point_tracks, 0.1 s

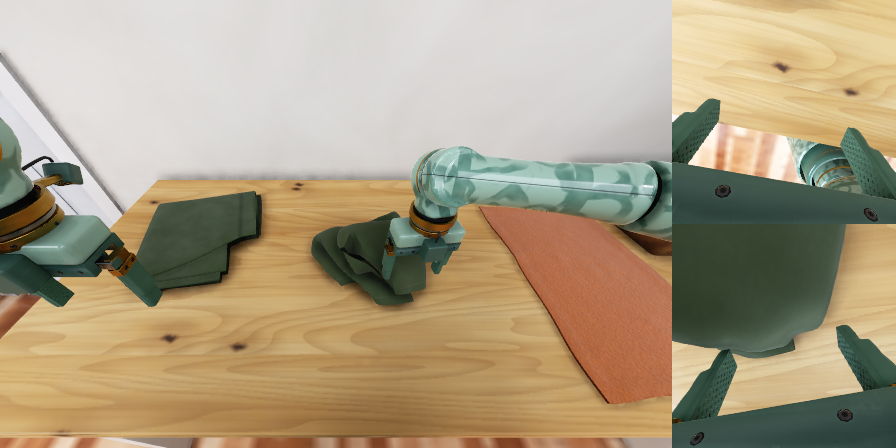R 149 89 473, -1 74 68, 99 -8 10, 91. L -301 93 314, 0 73 68, 100 0 0, 110. Base. Head 0 43. Camera 1240, 0 -73 -68
0: (427.3, 223.3, 0.392)
1: (383.2, 271.1, 0.467)
2: (437.6, 265.6, 0.479)
10: (22.7, 228.4, 0.232)
11: (154.0, 294.3, 0.314)
12: (54.3, 294.4, 0.314)
base: (0.000, 0.000, 0.000)
head: (0.001, 0.750)

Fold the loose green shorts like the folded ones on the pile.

0: (427.5, 227.6, 0.412)
1: (385.3, 273.2, 0.486)
2: (436.9, 266.6, 0.500)
10: (22.8, 228.5, 0.232)
11: (154.1, 294.3, 0.314)
12: (54.3, 294.4, 0.314)
